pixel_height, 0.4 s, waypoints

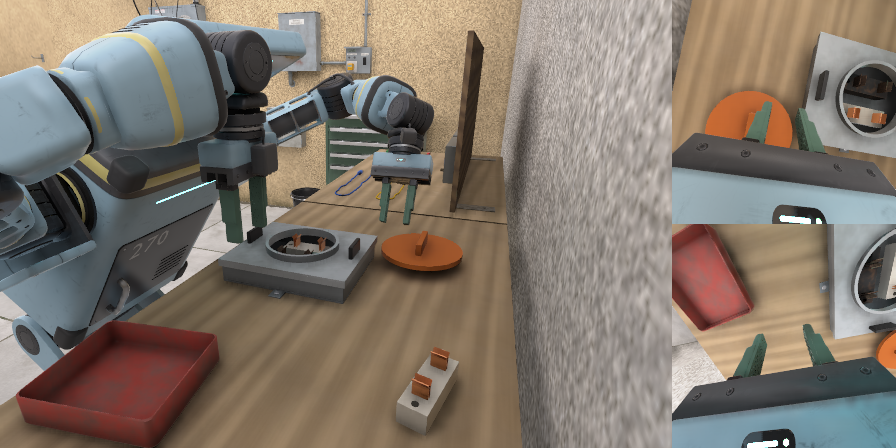R -123 199 518, 0 100 0, 35 0 94, 52. L 112 263 727, -17 87 -47, -94 1 35, 34. Base. Camera 371, 0 36 93, 100 0 0

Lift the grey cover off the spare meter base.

R247225172500500500500 L358229094500501500500 B500500500
